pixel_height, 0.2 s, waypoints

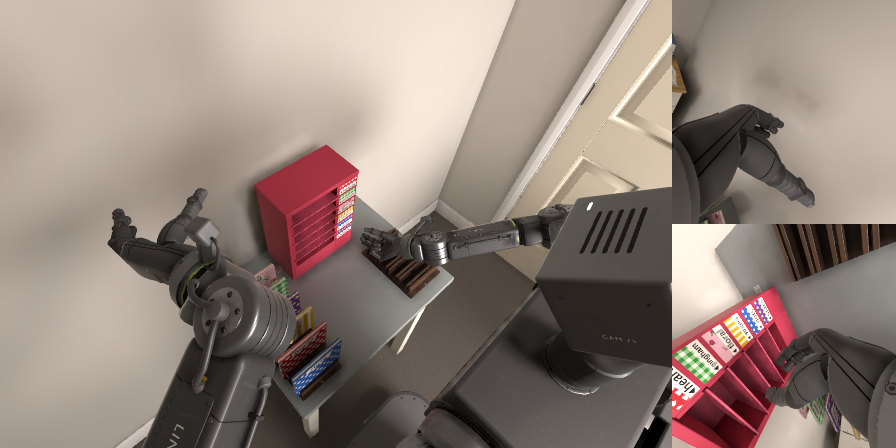R 117 844 605, -91 -14 39, -10 99 11, 29, tips 13 18 105, 20 61 106, 5 60 105, -8 33 55, -18 32 50. L -197 345 280, -19 12 97, 95 -21 22, 81, tips 13 10 103, 18 -89 104, 3 -89 105, -11 -90 102, -24 -88 86. Base. Camera 1076, 3 80 60, 100 -4 0

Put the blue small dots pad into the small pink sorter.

R365233232500500500501t500500499i500500500m500501500l500500500 L159206731500500500500 B501448500
